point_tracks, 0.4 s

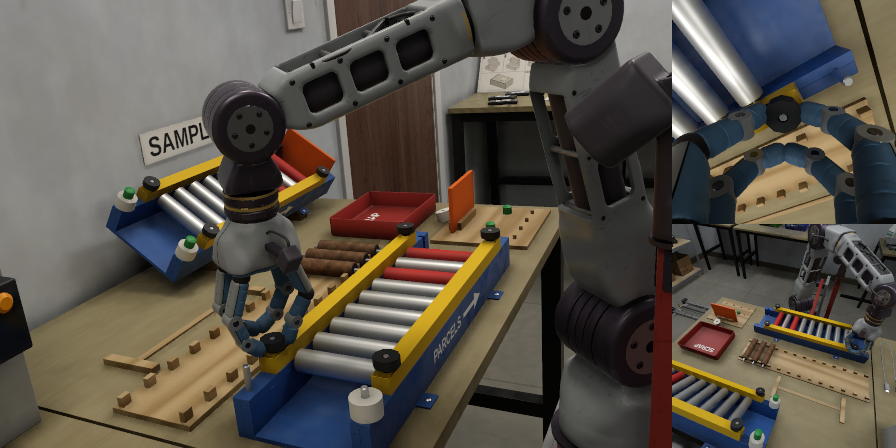R -83 127 784, 5 93 37, -82 25 -51, 22, tips 18 -19 146, 18 19 146, -18 5 141, -18 -5 141. Camera 434, -10 -95 -30
0: (254.2, 237.3, 0.739)
1: (279.5, 325.8, 0.794)
2: (248.3, 337.8, 0.773)
3: (0.018, -0.019, 0.146)
4: (0.018, 0.019, 0.146)
5: (-0.018, 0.005, 0.141)
6: (-0.018, -0.005, 0.141)

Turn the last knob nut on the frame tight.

0: (258.1, 235.8, 0.739)
1: (286.9, 329.7, 0.780)
2: (265.8, 328.2, 0.790)
3: (0.018, 0.007, 0.133)
4: (0.018, -0.017, 0.126)
5: (-0.018, -0.016, 0.128)
6: (-0.018, 0.016, 0.128)
